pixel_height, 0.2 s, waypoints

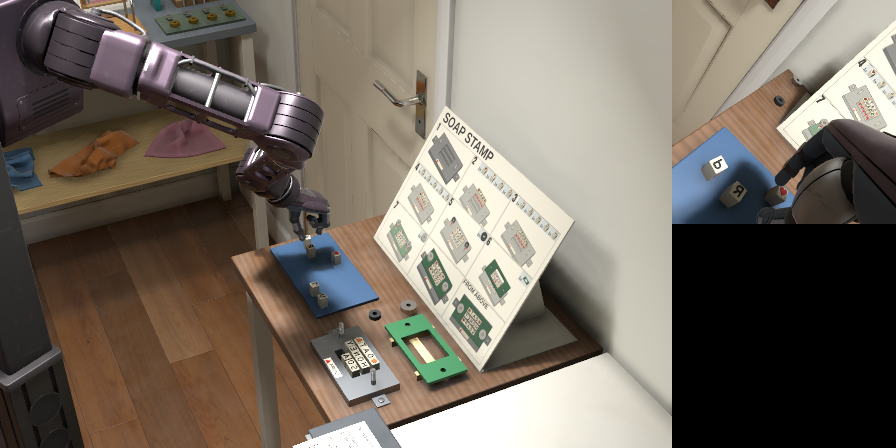R -74 1063 1502, 3 100 -1, 88 -2 48, 12, tips 13 22 105, 13 56 106, 5 37 62, -8 34 55, -18 33 50. Base. Camera 1140, -1 57 82, 100 3 0

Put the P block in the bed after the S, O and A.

R306223071502532500499t500500500i500500500m500500500r500500500l500500500 B500500500
